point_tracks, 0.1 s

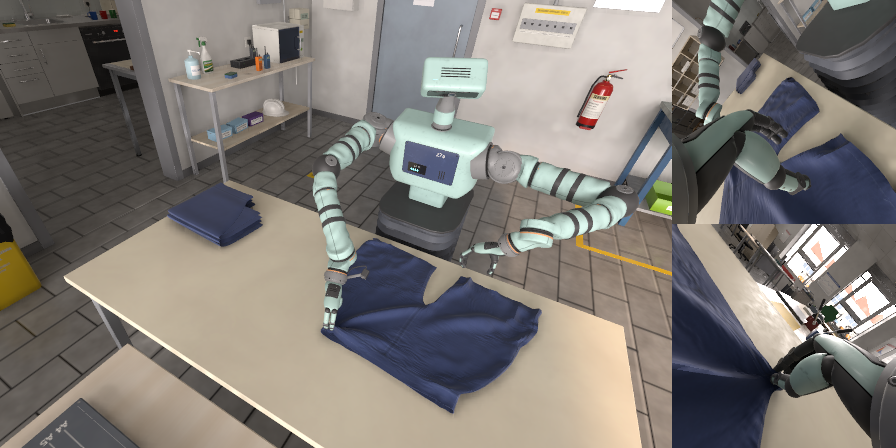R -15 276 943, -11 92 39, -23 35 -91, 0, tips 15 37 103, 18 48 105, 4 44 103. L 418 128 1015, -5 80 60, 88 31 -35, 58, tips 12 -4 104, 18 -75 105, 3 -74 105. Base. Camera 811, 5 -80 -60
0: (334.6, 286.6, 0.897)
1: (330.6, 321.2, 0.952)
2: (328.8, 325.7, 0.934)
3: (0.015, 0.037, 0.103)
4: (0.018, 0.048, 0.105)
5: (0.004, 0.044, 0.103)
10: (488.9, 234.5, 0.944)
11: (489.7, 270.9, 1.002)
12: (462.7, 261.5, 1.029)
13: (0.012, -0.004, 0.104)
14: (0.018, -0.075, 0.105)
15: (0.003, -0.074, 0.105)
base: (0.000, 0.000, 0.000)

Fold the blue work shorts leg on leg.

0: (334.5, 286.6, 0.897)
1: (330.6, 321.3, 0.952)
2: (328.8, 325.7, 0.934)
3: (0.018, 0.067, 0.083)
4: (0.016, 0.024, 0.092)
5: (0.004, 0.035, 0.098)
10: (470.6, 227.3, 0.965)
11: (472.1, 263.5, 1.023)
12: (446.2, 253.9, 1.051)
14: (0.017, -0.074, 0.105)
